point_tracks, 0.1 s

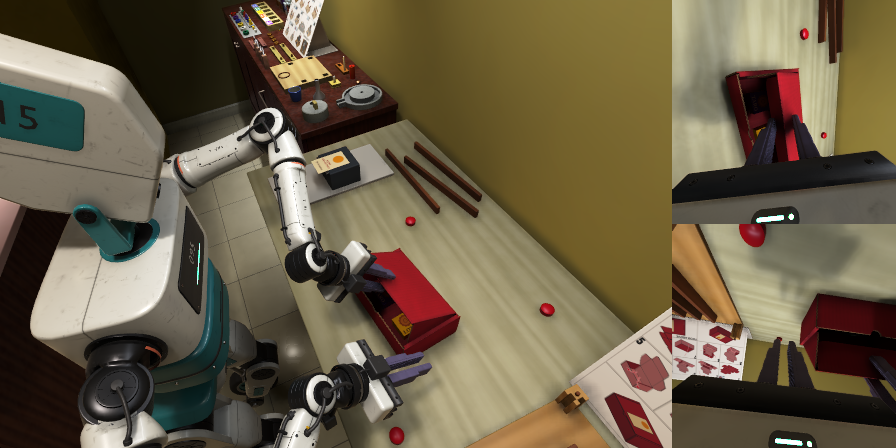R 168 278 733, 79 4 61, -46 -62 64, 14. L 112 133 863, 65 24 72, 59 -76 -27, 30. Base. Camera 874, -11 -67 -74
0: (375.5, 375.6, 0.660)
1: (424.5, 370.2, 0.722)
2: (414.1, 355.4, 0.744)
10: (351.2, 272.6, 0.776)
11: (389.5, 272.0, 0.856)
12: (376.1, 287.5, 0.869)
base: (0.000, 0.000, 0.000)

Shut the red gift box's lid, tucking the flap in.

0: (401.2, 384.3, 0.620)
1: (444.8, 383.0, 0.691)
2: (433.1, 367.2, 0.712)
10: (344.9, 284.4, 0.794)
11: (386.1, 277.4, 0.866)
12: (374.9, 292.8, 0.884)
